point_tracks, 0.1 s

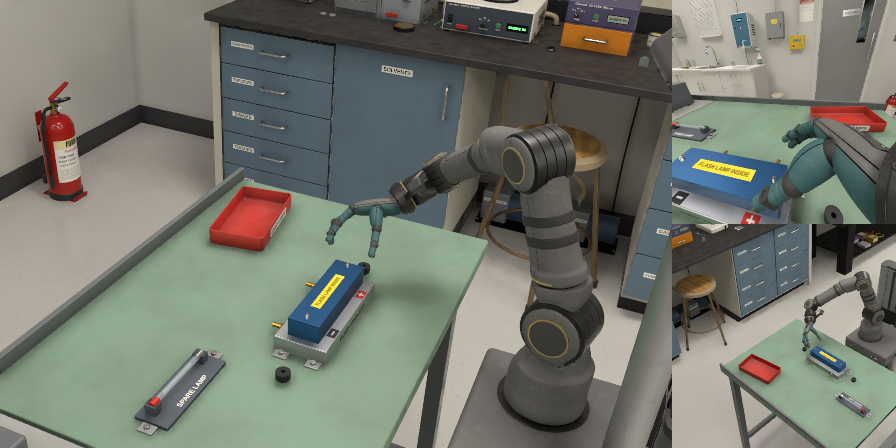R 28 38 1400, -40 89 -22, -87 -28 41, 75, tips 12 -5 105, 18 83 106, 4 83 105. Base. Camera 842, 5 -86 -50
0: (375.2, 186.4, 1.426)
1: (373.0, 251.1, 1.380)
2: (328.1, 236.0, 1.419)
3: (0.012, -0.005, 0.105)
4: (0.018, 0.083, 0.106)
5: (0.004, 0.083, 0.105)
base: (0.000, 0.000, 0.000)

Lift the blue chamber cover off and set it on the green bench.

0: (366.7, 194.8, 1.399)
1: (366.1, 260.8, 1.351)
2: (319.4, 245.8, 1.387)
3: (0.012, -0.004, 0.105)
